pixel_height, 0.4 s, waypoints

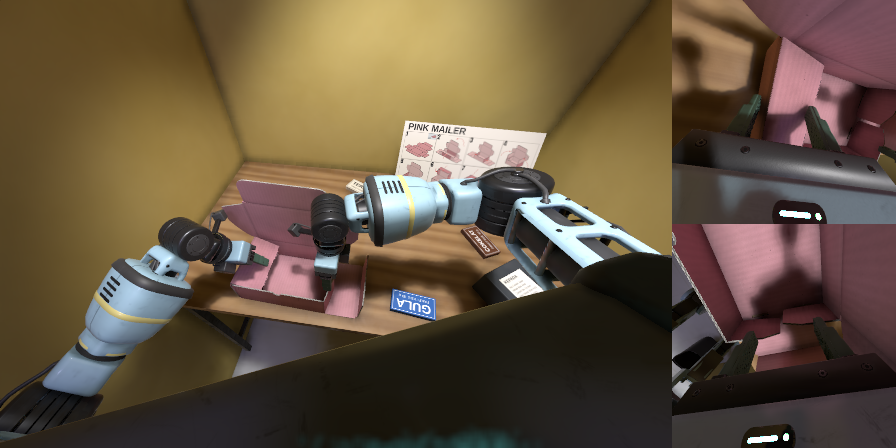R -14 522 281, 0 100 1, 17 -1 99, 76. L -226 536 317, 28 91 30, 96 -24 -16, 61. Base. Camera 607, 0 76 65, 100 0 0

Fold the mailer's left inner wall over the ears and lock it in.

R330272075500500500501 L255263037518499528478 B499500500
